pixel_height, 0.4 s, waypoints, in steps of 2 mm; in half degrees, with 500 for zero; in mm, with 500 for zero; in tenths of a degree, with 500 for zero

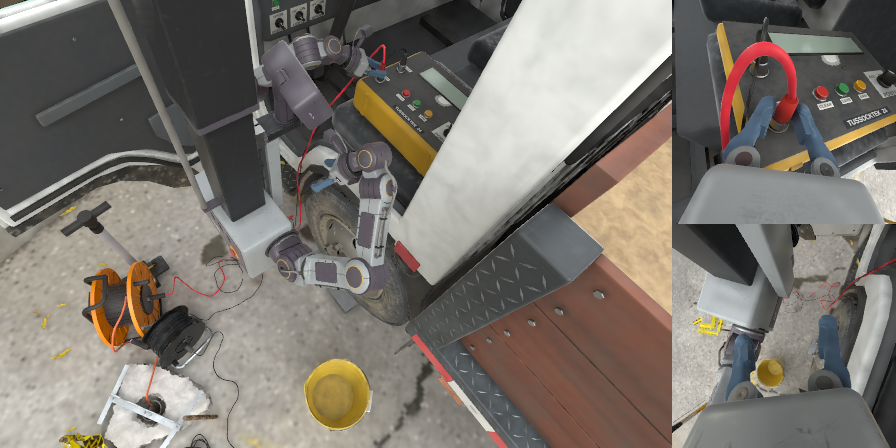R 37 767 557, -59 77 24, 37 0 93, 72. L 202 736 936, 90 40 15, 17 -2 -99, 18. Base. Camera 1988, 8 88 48, 100 -9 0

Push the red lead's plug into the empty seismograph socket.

R322174610499501499500 L379069627500500498523 B500500500
